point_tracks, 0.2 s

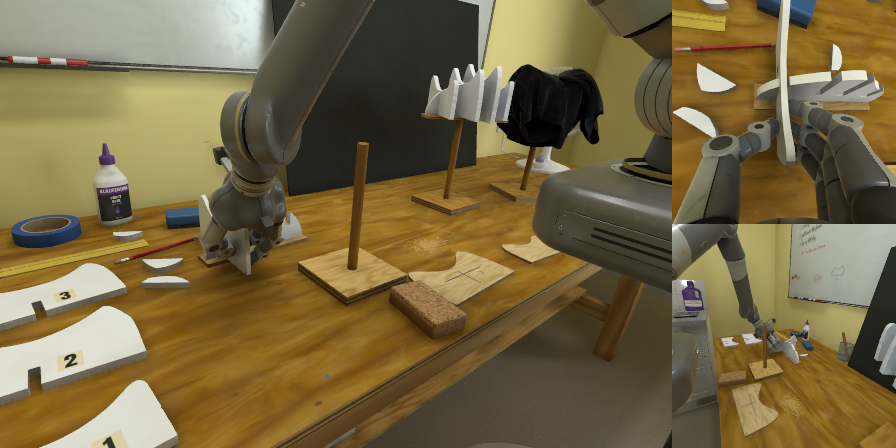R -171 36 707, -29 55 78, 80 -30 52, 3, tips 0 -17 175, 30 10 177, 0 10 177, -30 9 178. Camera 359, 6 -93 -37
0: (246.3, 203.3, 0.613)
1: (231.8, 245.8, 0.701)
2: (244.0, 241.6, 0.713)
3: (0.000, -0.017, 0.175)
4: (0.030, 0.010, 0.177)
5: (0.000, 0.010, 0.177)
6: (-0.030, 0.009, 0.178)

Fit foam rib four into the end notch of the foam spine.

0: (246.5, 203.3, 0.613)
1: (231.4, 246.1, 0.700)
2: (244.7, 241.4, 0.713)
3: (0.000, -0.018, 0.175)
4: (0.030, 0.012, 0.177)
5: (0.000, 0.012, 0.177)
6: (-0.030, 0.011, 0.178)
